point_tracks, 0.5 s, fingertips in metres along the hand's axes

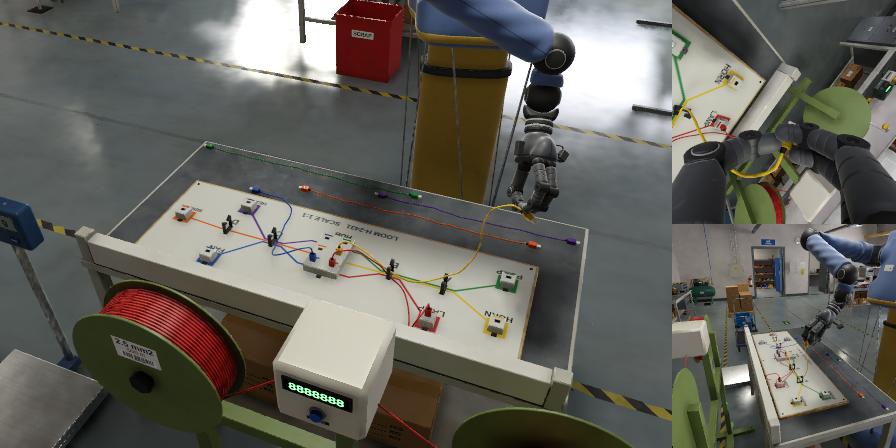R 424 -25 1315, -14 99 -4, 28 0 -96, 0, tips 0 -14 161, 15 -1 157, -15 17 162. Base. Camera 1184, 0 -76 -64
0: (533.7, 158.2, 1.320)
1: (524.2, 211.7, 1.325)
2: (529.5, 211.6, 1.306)
3 thumb: (0.000, -0.014, 0.161)
4 index: (0.015, -0.001, 0.157)
5 middle: (-0.015, 0.017, 0.162)
base: (0.000, 0.000, 0.000)

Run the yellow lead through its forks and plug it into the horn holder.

0: (531.1, 155.2, 1.318)
1: (521.7, 208.9, 1.322)
2: (527.0, 208.7, 1.303)
3 thumb: (0.000, -0.006, 0.157)
5 middle: (-0.015, 0.001, 0.153)
